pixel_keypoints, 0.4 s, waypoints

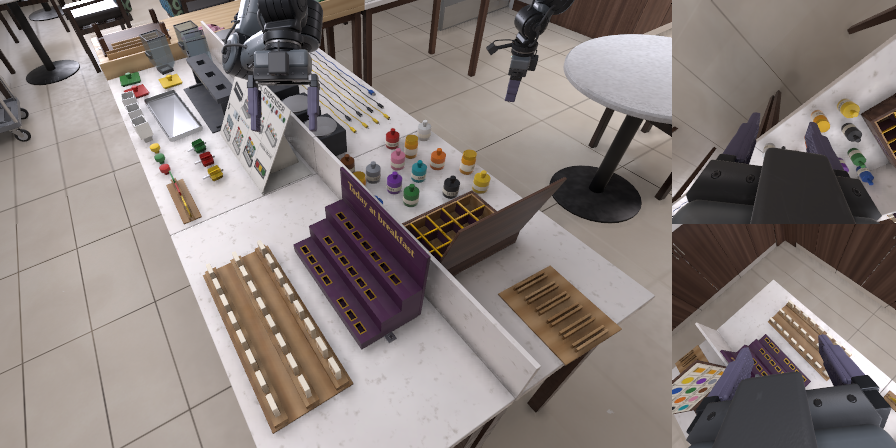R -94 -180 739, -1 99 12, -99 -2 10, 94. L 546 -412 1271, 6 68 73, -37 70 -61, 66. Base. Camera 922, -6 -68 -73

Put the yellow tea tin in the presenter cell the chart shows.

R447247500 L668308487652371493666351482 B500500500
